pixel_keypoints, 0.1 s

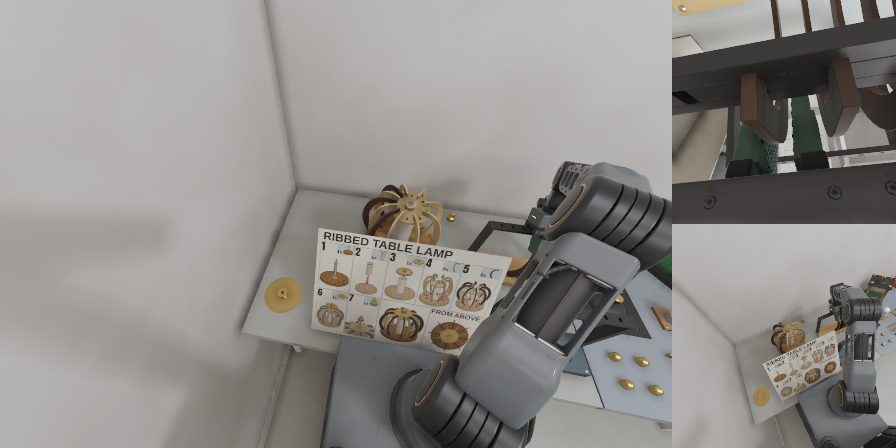R 524 68 661, -8 89 45, 98 15 -12, 15. Base. Camera 737, 0 -62 -79

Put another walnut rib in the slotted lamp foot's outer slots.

R723474499697536498705538500
